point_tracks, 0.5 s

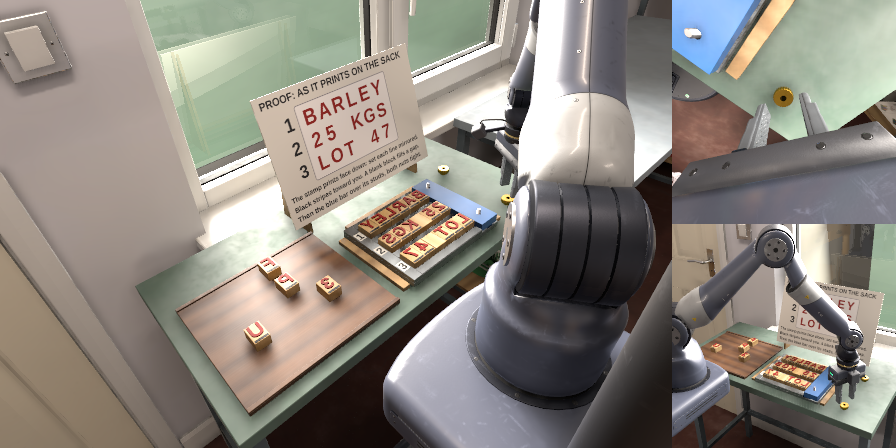R 388 -84 969, 8 77 63, -15 -61 77, 40. Base. Camera 621, -8 -78 -63
0: (519.2, 136.7, 0.894)
1: (515.8, 192.6, 0.946)
2: (503.3, 177.9, 0.992)
base: (0.000, 0.000, 0.000)

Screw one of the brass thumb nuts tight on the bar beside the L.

0: (516.2, 149.1, 0.911)
1: (513.1, 203.4, 0.963)
2: (500.9, 188.5, 1.010)
